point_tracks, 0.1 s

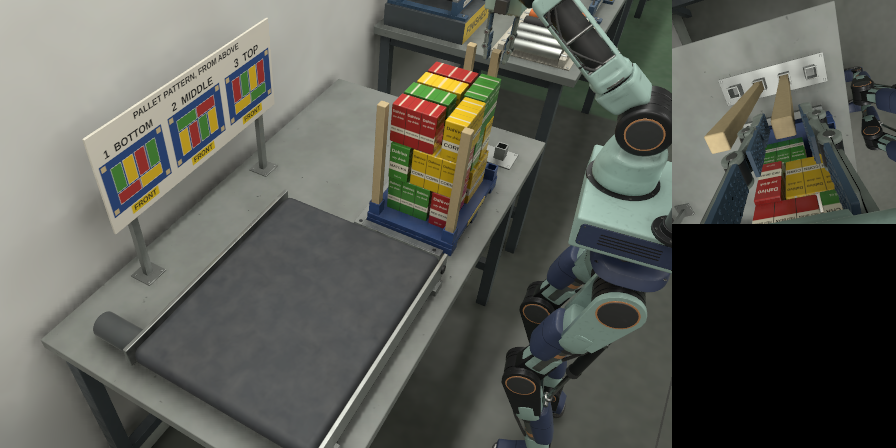R 428 -456 1658, 0 72 70, 87 35 -36, 38. Base. Camera 1065, 0 -73 -69
0: (504.4, 8.5, 1.575)
1: (485.3, 48.9, 1.668)
2: (506.2, 54.5, 1.648)
base: (0.000, 0.000, 0.000)

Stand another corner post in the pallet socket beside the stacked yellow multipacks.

0: (504.3, 8.2, 1.574)
1: (489.7, 49.8, 1.664)
2: (501.6, 53.0, 1.652)
